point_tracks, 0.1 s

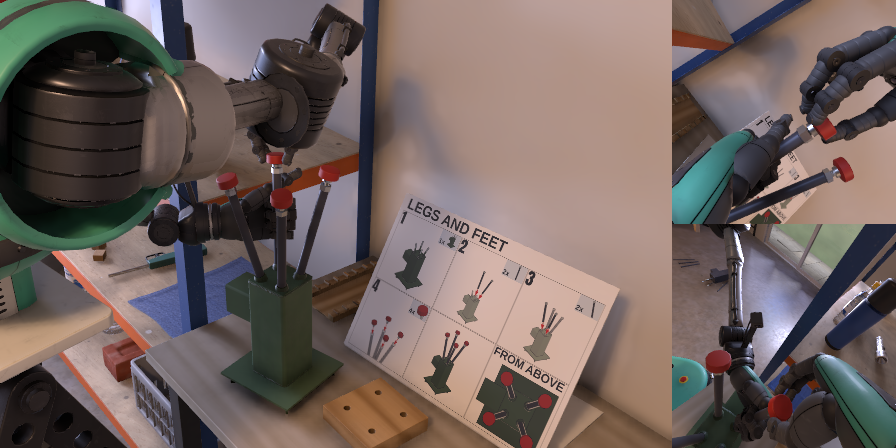R -94 -108 1245, -1 96 29, -83 -16 53, 25, tips 16 26 124, 24 67 125, 6 67 125, -10 40 65, -21 40 59. L -50 -19 1240, 87 10 -48, -49 24 -84, 0, tips 64 -98 78, 23 -43 56, 5 -45 53, -12 -44 53, -28 -41 61. Base. Camera 897, 1 -88 -48
0: (274.2, 77.2, 1.210)
1: (287.0, 156.0, 1.233)
2: (264.1, 152.6, 1.257)
3: (0.016, 0.026, 0.124)
4: (0.024, 0.067, 0.125)
5: (0.006, 0.067, 0.125)
6: (-0.010, 0.040, 0.065)
7: (-0.021, 0.040, 0.059)
10: (240.7, 204.2, 1.297)
11: (299.7, 212.4, 1.231)
12: (306.4, 209.5, 1.248)
13: (0.064, -0.098, 0.078)
14: (0.023, -0.043, 0.056)
15: (0.005, -0.045, 0.053)
16: (-0.012, -0.044, 0.053)
17: (-0.028, -0.041, 0.061)
base: (0.000, 0.000, 0.000)

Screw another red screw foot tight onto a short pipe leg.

0: (273.3, 76.8, 1.209)
1: (281.8, 155.0, 1.236)
2: (268.1, 152.7, 1.253)
3: (0.017, 0.054, 0.114)
4: (0.022, 0.055, 0.121)
5: (0.006, 0.055, 0.120)
6: (-0.010, 0.040, 0.063)
7: (-0.021, 0.040, 0.056)
10: (239.8, 203.9, 1.295)
11: (299.3, 213.7, 1.230)
12: (305.9, 210.8, 1.247)
13: (0.065, -0.095, 0.080)
14: (0.023, -0.045, 0.056)
15: (0.005, -0.047, 0.053)
16: (-0.012, -0.045, 0.051)
17: (-0.028, -0.042, 0.060)
